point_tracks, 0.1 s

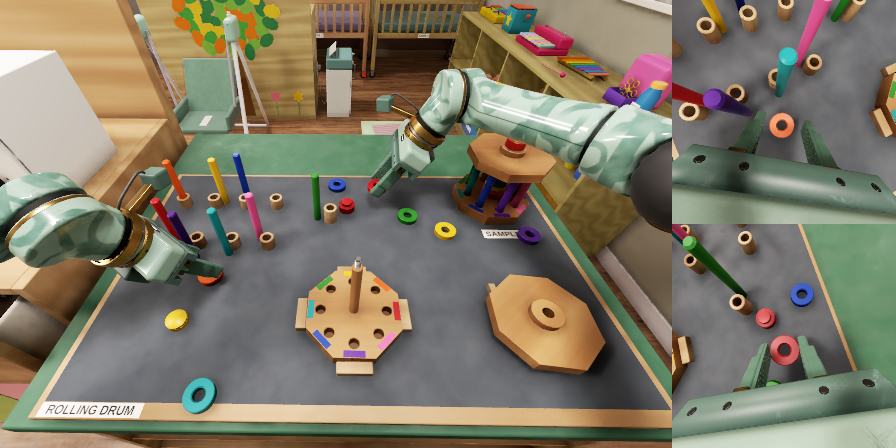R 85 -83 596, -50 55 67, 11 -72 68, 39. L -216 60 473, 29 31 91, 80 44 -41, 51. Base. Head 0 46. Camera 440, 0 -69 -73
0: (417.3, 137.9, 0.516)
1: (376.7, 191.3, 0.577)
2: (377.2, 173.2, 0.616)
10: (133.0, 241.4, 0.365)
11: (215.1, 270.9, 0.459)
12: (188.0, 249.6, 0.488)
base: (0.000, 0.000, 0.000)
head: (0.000, 0.811)

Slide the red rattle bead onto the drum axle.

0: (422.9, 119.4, 0.473)
1: (378.5, 172.9, 0.546)
2: (378.6, 166.4, 0.560)
10: (132.9, 241.5, 0.365)
11: (215.0, 271.0, 0.459)
12: (187.9, 249.6, 0.488)
